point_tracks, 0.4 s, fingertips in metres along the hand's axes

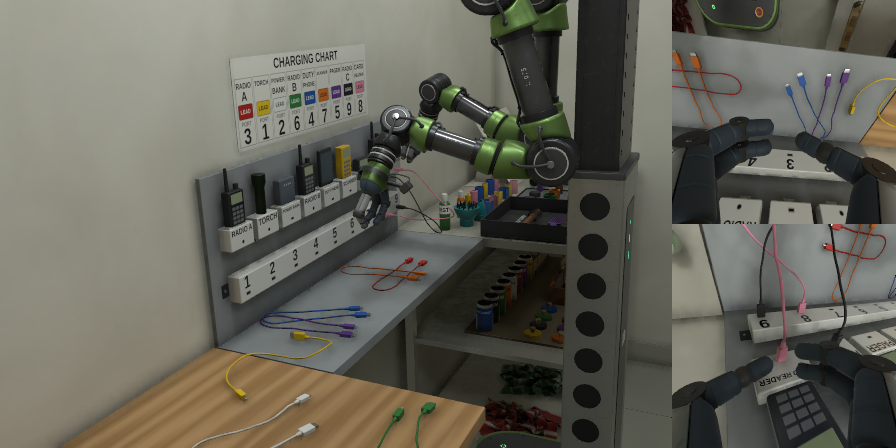R 214 -188 2100, -43 90 7, -30 -6 -95, 21, tips 0 -19 129, 12 19 131, -12 19 131. L 72 5 1580, -14 92 37, -48 27 -83, 21, tips 0 20 130, 12 -18 131, -12 -19 130. Base. Camera 646, -6 -96 -27
0: (423.2, 124.6, 2.091)
1: (407.2, 161.8, 2.119)
2: (404.5, 159.7, 2.080)
3 thumb: (0.000, -0.019, 0.129)
4 index: (0.012, 0.019, 0.131)
5 middle: (-0.012, 0.019, 0.131)
10: (375.1, 175.3, 1.536)
11: (362.5, 227.5, 1.563)
12: (370.6, 222.6, 1.598)
13 thumb: (0.000, 0.020, 0.130)
14 index: (0.012, -0.018, 0.131)
15 middle: (-0.012, -0.019, 0.130)
base: (0.000, 0.000, 0.000)

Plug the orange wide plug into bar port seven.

0: (425.2, 123.9, 2.089)
1: (408.4, 160.8, 2.118)
2: (405.8, 158.8, 2.079)
4 index: (0.012, 0.019, 0.130)
10: (375.1, 175.3, 1.535)
11: (362.6, 227.5, 1.563)
12: (370.6, 222.6, 1.597)
13 thumb: (0.000, 0.020, 0.129)
15 middle: (-0.012, -0.019, 0.131)
